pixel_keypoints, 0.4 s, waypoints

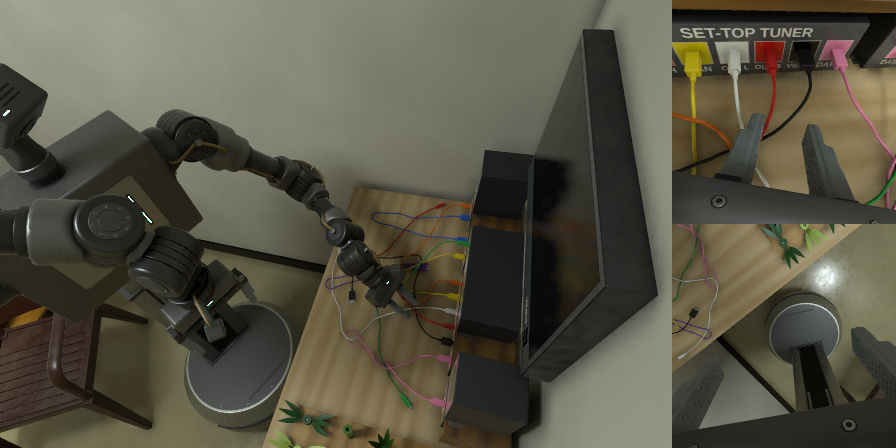R -195 170 677, 13 58 80, -66 66 -37, 110. L 199 228 1043, 72 66 22, -56 73 -39, 34. Base. Camera 1084, -13 -58 -80

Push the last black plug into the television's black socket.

R360598500 L522546577532607569548594556 B500500500
